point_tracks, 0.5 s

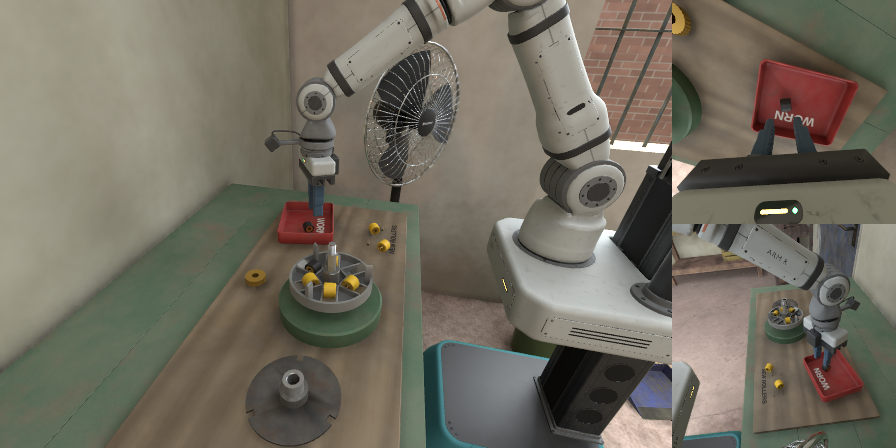R -45 -37 736, -4 87 49, -32 -48 82, 27. Camera 413, 3 -87 -50
0: (315.3, 152.5, 0.677)
1: (317.5, 210.7, 0.717)
2: (311.8, 201.4, 0.755)

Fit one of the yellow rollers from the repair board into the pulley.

0: (366.2, 144.6, 0.674)
1: (364.9, 203.5, 0.715)
2: (358.0, 194.2, 0.754)
